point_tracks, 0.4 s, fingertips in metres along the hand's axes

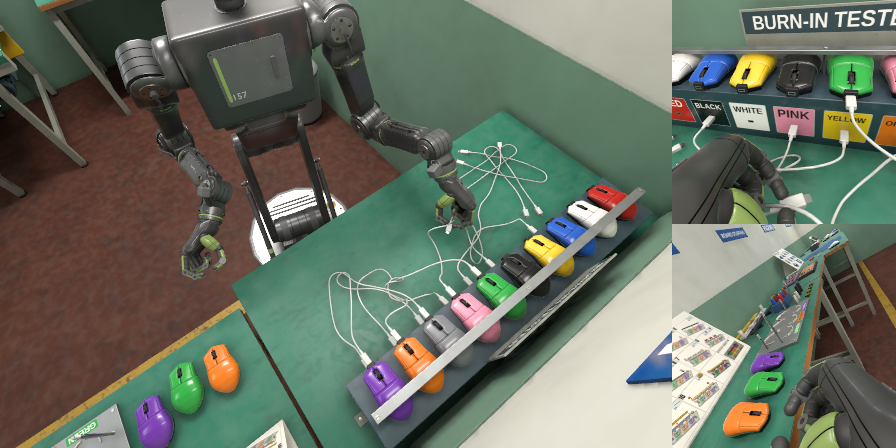R -307 127 806, 49 86 -11, -86 47 -20, 10, tips 17 29 107, 18 65 108, 6 43 74, -10 40 66, -22 39 59. L 304 9 872, -15 83 54, -92 -32 23, 2, tips 17 -33 107, 18 -56 110, 6 -45 62, -10 -43 56, -22 -42 51. Base. Camera 855, -5 -48 -87
0: (188.8, 232.2, 0.819)
1: (216.2, 271.3, 0.809)
2: (204.8, 277.4, 0.803)
3 thumb: (0.017, 0.029, 0.107)
4 index: (0.018, 0.065, 0.108)
5 middle: (0.006, 0.043, 0.074)
6 ring: (-0.010, 0.040, 0.066)
7 little: (-0.022, 0.039, 0.059)
10: (465.5, 186.3, 0.807)
11: (444.8, 224.9, 0.874)
12: (453.2, 227.6, 0.869)
13 thumb: (0.017, -0.033, 0.107)
14 index: (0.018, -0.056, 0.110)
15 middle: (0.006, -0.045, 0.062)
16 ring: (-0.010, -0.043, 0.056)
17 little: (-0.022, -0.042, 0.051)
base: (0.000, 0.000, 0.000)

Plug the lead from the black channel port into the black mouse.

0: (188.8, 232.3, 0.819)
1: (216.3, 271.4, 0.809)
2: (204.8, 277.5, 0.803)
3 thumb: (0.017, 0.029, 0.106)
4 index: (0.018, 0.064, 0.108)
7 little: (-0.021, 0.039, 0.059)
10: (466.4, 185.3, 0.784)
11: (458.3, 228.2, 0.845)
12: (465.9, 227.1, 0.845)
13 thumb: (0.019, -0.047, 0.100)
14 index: (0.022, -0.040, 0.100)
15 middle: (0.006, -0.044, 0.063)
16 ring: (-0.010, -0.042, 0.056)
17 little: (-0.021, -0.042, 0.051)
